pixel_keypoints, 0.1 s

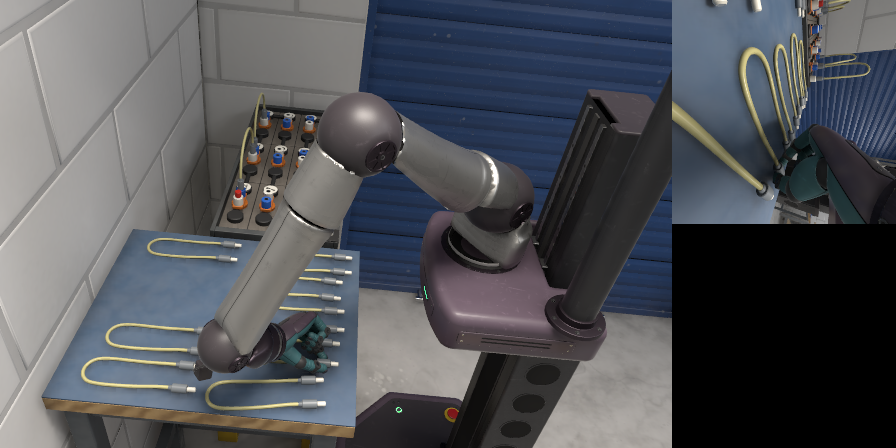R -26 236 967, 65 63 44, 6 -61 79, 2, tips 15 35 124, 16 59 125, 7 44 69, -10 40 61, -21 40 55. Base. Camera 792, 9 -79 -61

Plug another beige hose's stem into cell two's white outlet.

R438637485486702491486690486t503518493i503482493m500500498r500500498l500500498
